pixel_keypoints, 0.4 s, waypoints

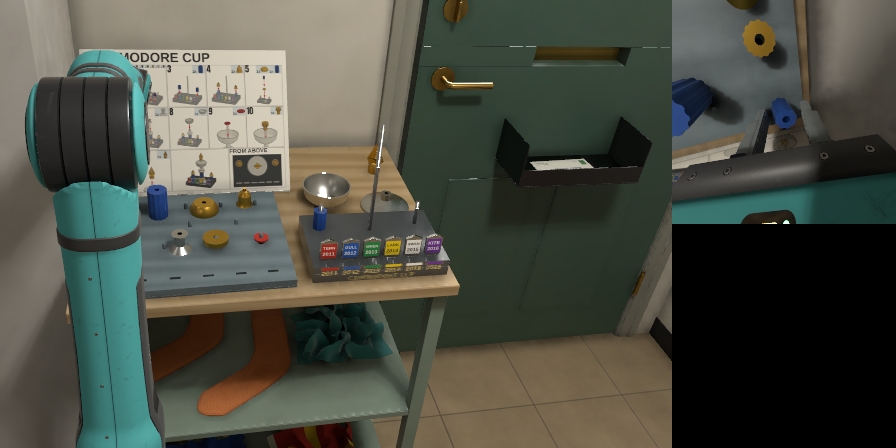R -450 -62 1367, -30 82 49, -91 -9 -40, 42. Camera 1590, 8 -82 -57

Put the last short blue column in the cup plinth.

R281373500278454494266451506
